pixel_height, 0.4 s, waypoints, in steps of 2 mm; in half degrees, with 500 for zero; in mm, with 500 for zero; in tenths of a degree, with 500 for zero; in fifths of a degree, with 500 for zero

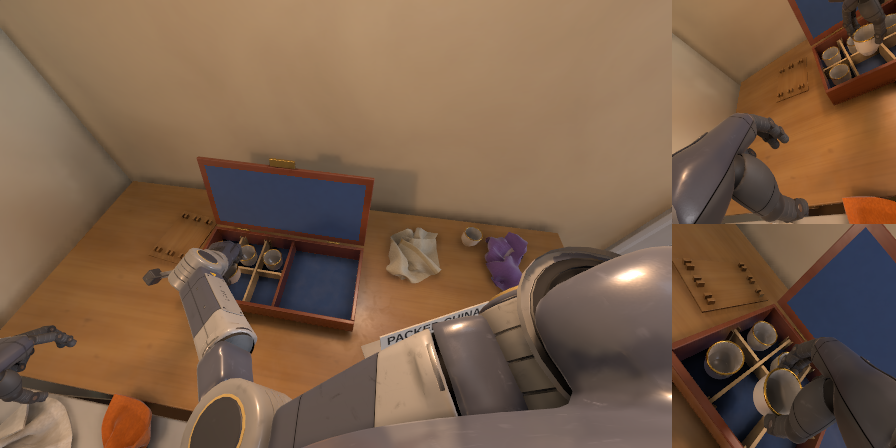R -292 646 325, 0 100 -1, -19 1 98, 49, tips 14 14 124, 24 78 125, 6 78 126, -10 43 56, -22 42 51. L -526 551 77, 0 100 0, 13 0 -99, 72, tips 15 -3 124, 24 -90 126, 7 -91 125, -10 -40 66, -21 -39 59. Base. Head -19 53. Camera 1553, 0 80 60, 100 0 0

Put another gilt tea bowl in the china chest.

R227270450500500500486t501515498i500492499m500492498r500500500l501499501 L051367501500500500499t500499500i500501500m500500500r500500500l500500500 B500500500
